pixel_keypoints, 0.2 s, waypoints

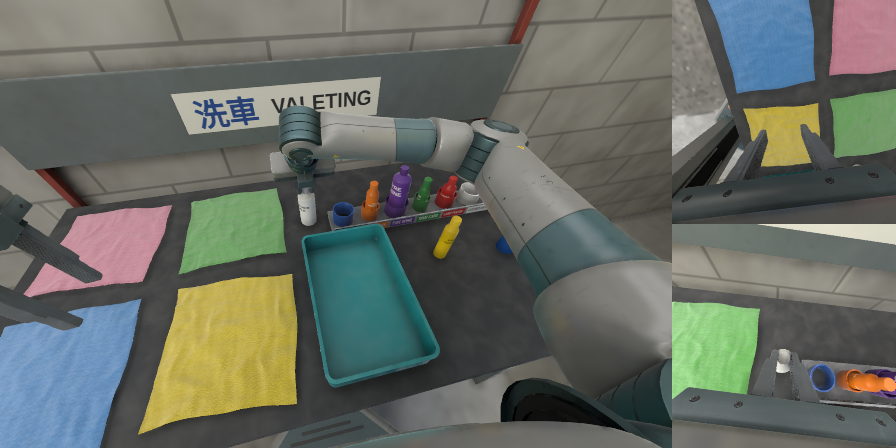R -81 -95 682, -9 21 97, 98 -13 12, 21. L -369 105 369, 14 64 76, -21 -73 65, 61. Base. Head -12 48. Camera 573, 0 -67 -74

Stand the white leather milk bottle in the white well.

R467417501462445501474444500 L147537500254571500230649500 B500500500
